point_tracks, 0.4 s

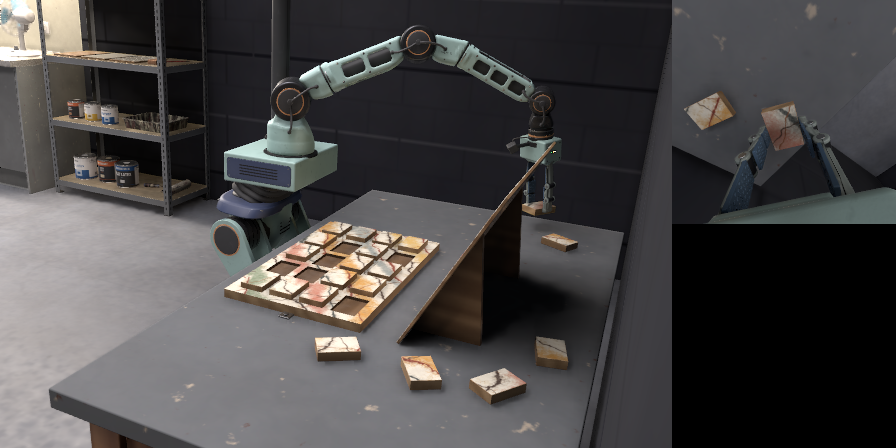R 558 -62 1822, 9 92 38, -46 -30 83, 50. Base. Camera 599, 4 -94 -33
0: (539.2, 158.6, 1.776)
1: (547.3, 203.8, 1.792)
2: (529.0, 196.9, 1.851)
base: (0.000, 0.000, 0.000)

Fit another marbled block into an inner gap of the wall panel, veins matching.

0: (513.3, 156.3, 1.718)
1: (518.4, 203.8, 1.728)
2: (509.0, 196.6, 1.789)
